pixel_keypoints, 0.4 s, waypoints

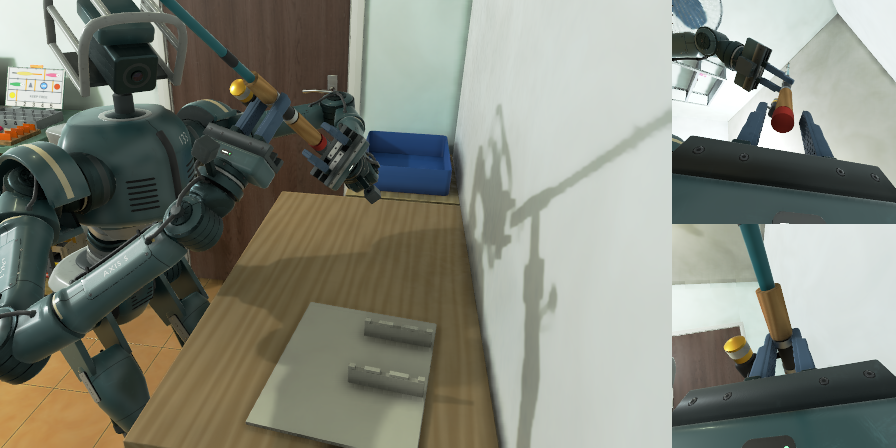R -89 -176 747, 48 -84 24, 83 35 -42, 21. L -28 -139 892, -38 -17 -91, 58 -81 -9, 44. Base. Camera 699, 3 -90 -44

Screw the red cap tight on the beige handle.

R393417500432312494442317506 L507406498492353497471399497 B500500500
